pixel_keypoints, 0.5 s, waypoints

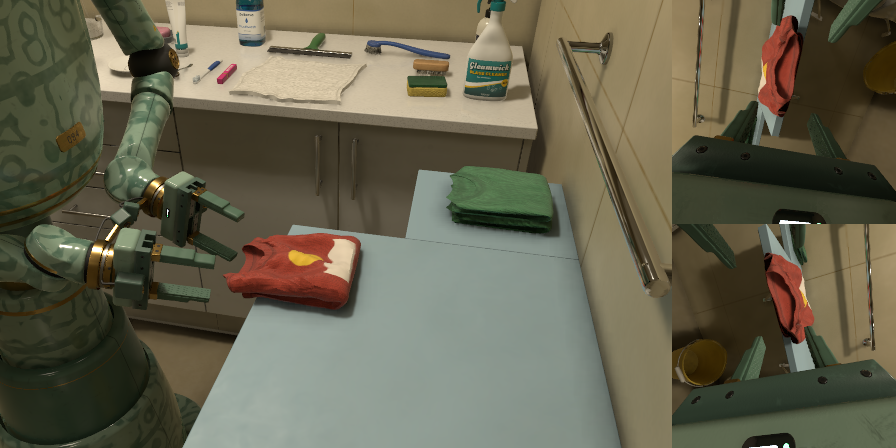R -189 78 823, 97 15 19, 24 -78 -58, 56. L -167 17 915, 87 43 -23, -24 79 56, 70. Base. Camera 539, 0 -83 -56

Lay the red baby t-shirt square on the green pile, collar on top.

R323577493405628501413553483 L370481489428562490437489483 B500500500
